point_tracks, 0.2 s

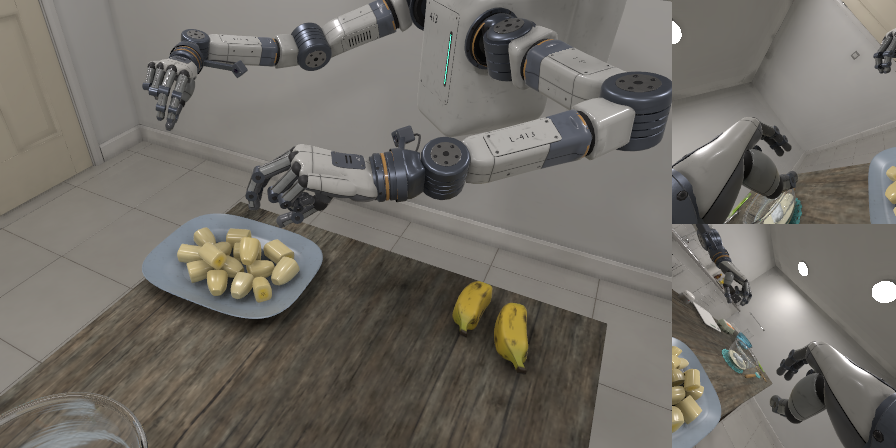R -302 -190 912, -21 96 -19, 18 -15 -97, 30, tips 15 24 124, 23 69 125, 6 70 125, -10 40 66, -21 39 59. L -82 -20 653, -72 59 37, 69 56 46, 30, tips 15 -24 124, 23 -69 126, 6 -70 125, -10 -40 66, -21 -39 60. Camera 1390, 0 -80 -60
0: (185.6, 57.8, 0.935)
1: (169.6, 122.3, 0.936)
2: (165.6, 112.3, 0.887)
3: (0.015, 0.024, 0.124)
4: (0.023, 0.069, 0.125)
5: (0.006, 0.070, 0.125)
6: (-0.010, 0.040, 0.066)
7: (-0.021, 0.039, 0.059)
10: (338.4, 147.7, 0.609)
11: (285.4, 218.1, 0.665)
12: (256.3, 195.9, 0.642)
13: (0.015, -0.024, 0.124)
14: (0.023, -0.069, 0.126)
15: (0.006, -0.070, 0.125)
16: (-0.010, -0.040, 0.066)
17: (-0.021, -0.039, 0.060)

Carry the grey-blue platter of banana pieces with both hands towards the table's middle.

0: (178.2, 58.7, 0.931)
1: (166.8, 124.6, 0.934)
2: (157.6, 113.6, 0.884)
3: (0.015, 0.023, 0.125)
10: (339.2, 158.0, 0.623)
11: (286.1, 226.1, 0.677)
12: (258.3, 202.3, 0.658)
